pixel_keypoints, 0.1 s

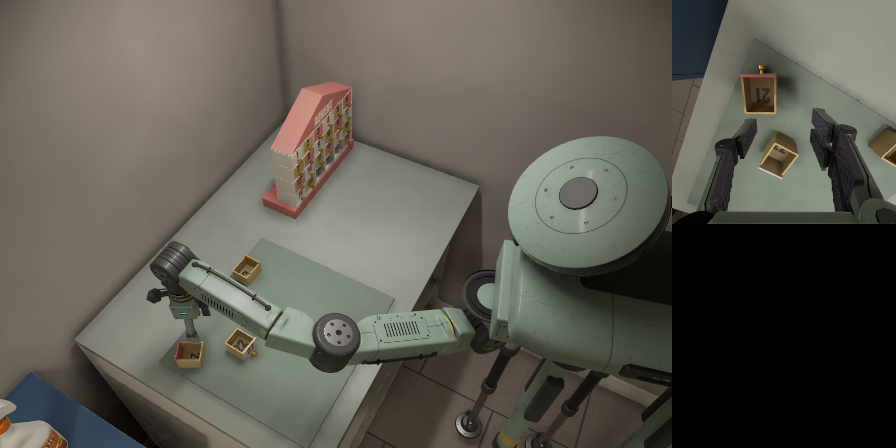R -328 239 1304, 1 65 76, 1 -76 65, 64. Base. Camera 1255, -1 -65 -76

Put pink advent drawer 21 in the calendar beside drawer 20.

R351607500 B511527500
